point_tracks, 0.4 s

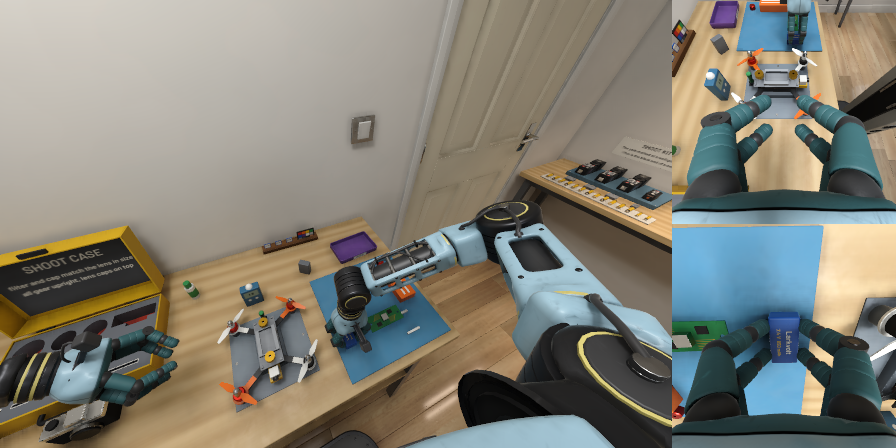R 31 297 606, -1 75 66, -91 27 -31, 27, tips 19 -21 131, 19 22 131, -19 22 131, -19 -21 131. L -319 255 419, 72 25 65, 41 61 -68, 26, tips 19 21 131, 19 -21 131, -19 -21 131, -19 21 131. Base. Camera 1461, 0 -75 -67
0: (348.6, 310.9, 0.526)
1: (354.3, 329.0, 0.613)
2: (338.6, 336.3, 0.599)
3: (0.019, -0.021, 0.131)
4: (0.019, 0.022, 0.131)
5: (-0.019, 0.022, 0.131)
6: (-0.019, -0.021, 0.131)
10: (69.0, 371.1, 0.341)
11: (163.3, 372.2, 0.404)
12: (166.0, 347.2, 0.434)
13: (0.019, 0.021, 0.131)
14: (0.019, -0.021, 0.131)
15: (-0.019, -0.021, 0.131)
16: (-0.019, 0.021, 0.131)
base: (0.000, 0.000, 0.000)

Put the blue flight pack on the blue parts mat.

0: (348.4, 312.9, 0.532)
1: (351.7, 331.7, 0.616)
2: (341.1, 336.6, 0.607)
3: (0.019, -0.014, 0.129)
4: (0.019, 0.010, 0.128)
5: (-0.019, 0.011, 0.127)
6: (-0.019, -0.010, 0.127)
10: (68.8, 371.1, 0.341)
11: (163.1, 372.2, 0.404)
12: (165.8, 347.2, 0.434)
